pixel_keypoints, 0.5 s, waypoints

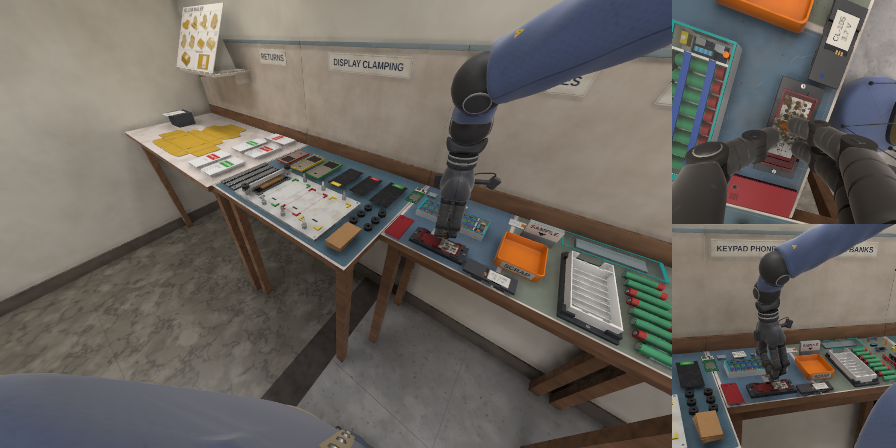R 299 10 611, 10 81 58, -42 57 -71, 11, tips 0 -17 176, 15 13 176, -15 20 179. Camera 471, 0 -76 -65

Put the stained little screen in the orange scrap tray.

R702458430681516431682523443t500507498i500500500m500493498
